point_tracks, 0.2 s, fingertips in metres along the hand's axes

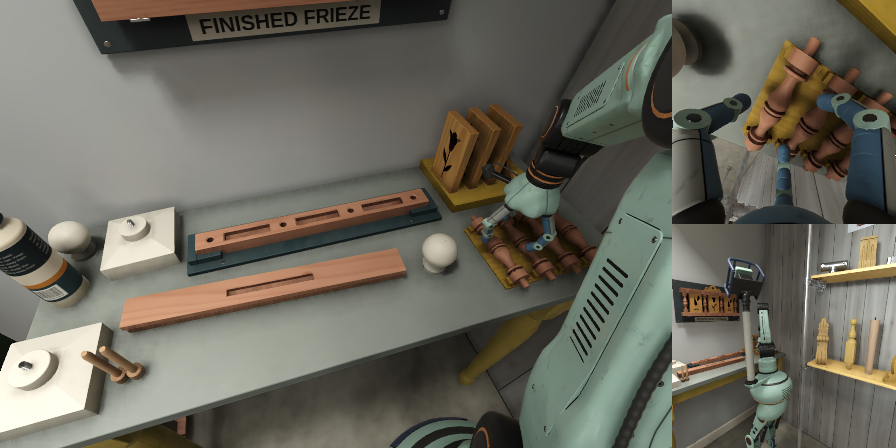R 365 18 675, -1 66 75, 96 -20 18, 83, tips 0 -50 147, 43 25 147, -43 25 147. Base. Head -17 49. Camera 560, 0 -66 -75
0: (533.7, 189.8, 0.584)
1: (485.2, 236.3, 0.666)
2: (527.3, 226.4, 0.685)
3 thumb: (0.000, -0.050, 0.147)
4 index: (0.043, 0.025, 0.147)
5 middle: (-0.043, 0.025, 0.147)
base: (0.000, 0.000, 0.000)
head: (-0.290, 0.853)

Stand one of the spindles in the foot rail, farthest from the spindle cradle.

0: (531.3, 194.1, 0.590)
1: (488.2, 238.6, 0.673)
2: (520.8, 230.8, 0.688)
3 thumb: (0.000, -0.039, 0.147)
4 index: (0.033, 0.019, 0.147)
5 middle: (-0.033, 0.019, 0.147)
